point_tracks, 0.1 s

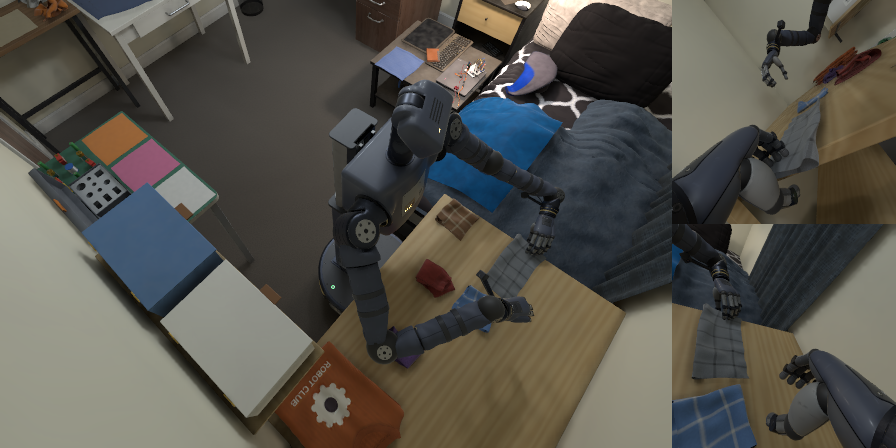R 554 276 1147, 17 41 90, 97 -22 -8, 50, tips 15 14 125, 21 79 126, 4 80 125, -13 80 121, -27 82 110. L 766 92 1415, -21 83 51, 35 -42 83, 43, tips 15 -19 124, 21 -77 125, 4 -77 125, -12 -75 122, -28 -77 109. Base. Camera 1310, -3 -44 -90
0: (517.8, 300.7, 1.039)
1: (495.9, 310.9, 1.150)
2: (518.0, 306.4, 1.144)
3: (0.015, 0.014, 0.125)
4: (0.021, 0.079, 0.126)
5: (0.004, 0.080, 0.125)
6: (-0.013, 0.080, 0.121)
7: (-0.027, 0.082, 0.110)
10: (542.9, 220.8, 1.354)
11: (526.9, 242.4, 1.441)
12: (528.4, 249.9, 1.389)
13: (0.015, -0.019, 0.124)
14: (0.021, -0.077, 0.125)
15: (0.004, -0.077, 0.125)
16: (-0.012, -0.075, 0.122)
17: (-0.028, -0.077, 0.109)
base: (0.000, 0.000, 0.000)

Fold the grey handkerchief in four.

0: (517.9, 300.7, 1.039)
1: (495.9, 310.9, 1.150)
2: (518.1, 306.4, 1.144)
10: (543.0, 221.2, 1.352)
11: (527.0, 243.2, 1.436)
12: (528.4, 249.8, 1.390)
13: (0.015, -0.023, 0.124)
14: (0.021, -0.072, 0.125)
15: (0.004, -0.072, 0.125)
16: (-0.012, -0.071, 0.122)
17: (-0.028, -0.073, 0.109)
